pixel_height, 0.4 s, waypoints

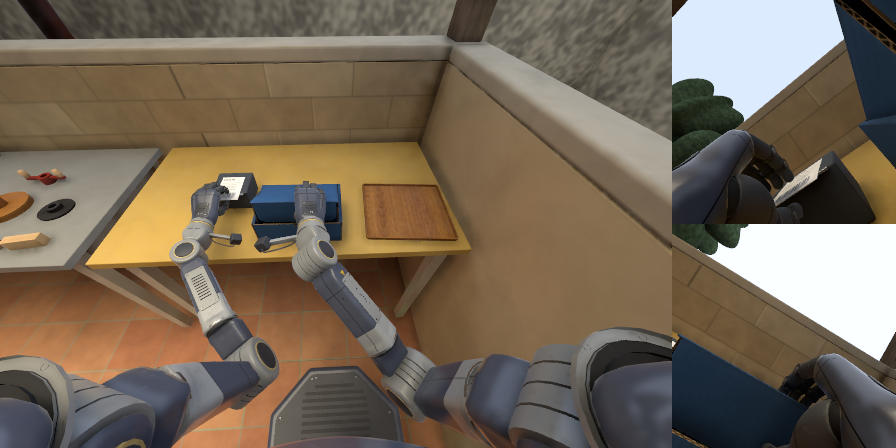R -96 451 442, -18 73 66, -2 -67 74, 51, tips 15 12 124, 21 77 126, 4 78 125, -13 78 122, -27 74 109. L -356 502 523, -5 58 82, 3 82 -57, 23, tips 15 -28 125, 21 -65 126, 4 -66 125, -12 -67 121, -28 -68 109. Base. Head -2 50. Camera 582, 0 77 64, 100 0 0

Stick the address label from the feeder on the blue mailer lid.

R301205129492500500506t500496500i500504500m500503501r500503500l500504500 L224197080500500500481t500491500i500512500m500509501r500507500l500510500 E499500
